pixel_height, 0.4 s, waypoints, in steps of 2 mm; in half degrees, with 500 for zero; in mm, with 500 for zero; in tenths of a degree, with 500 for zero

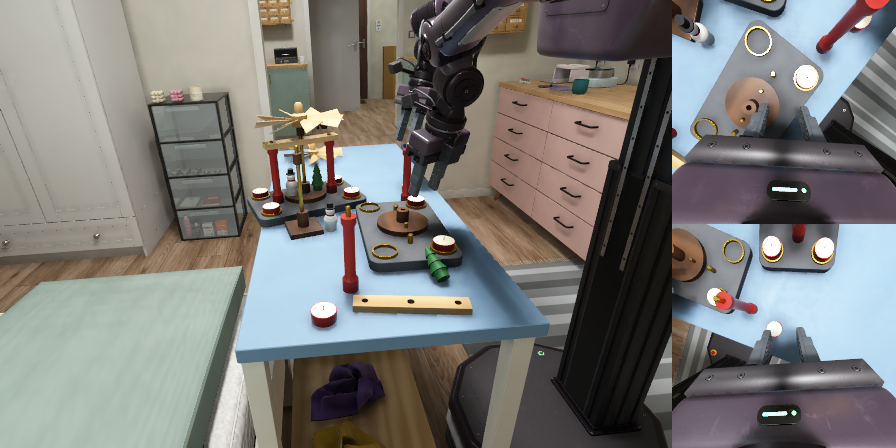R 162 239 963, -30 94 -18, -51 0 86, 35. L 163 280 728, -16 96 24, 83 0 56, 44. Base. Camera 1193, -2 44 90, 100 4 0

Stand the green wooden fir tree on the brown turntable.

R404136477500500500500 L435199462502500501500 B500500500
